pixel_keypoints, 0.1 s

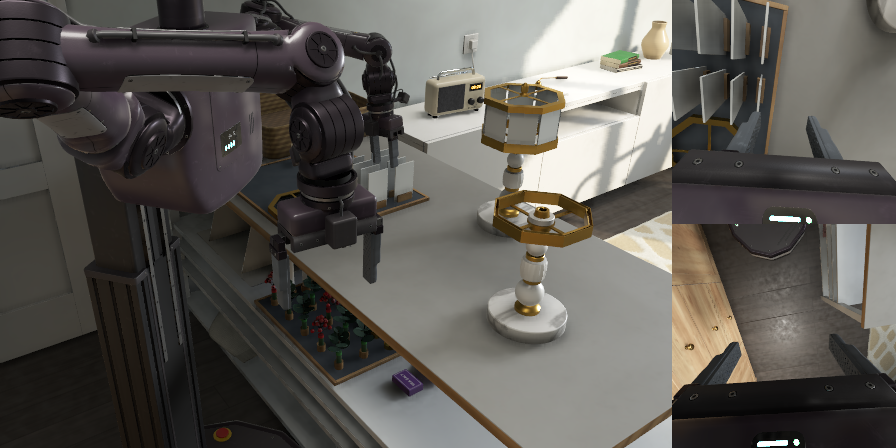R -10 76 848, 0 88 48, 88 -23 41, 110. L 127 -165 1746, 11 91 40, 61 26 -75, 56. Base. Camera 1594, -1 -88 -48

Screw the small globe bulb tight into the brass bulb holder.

R490461500444610500536569500 L529330527544399534519393523 B500500500
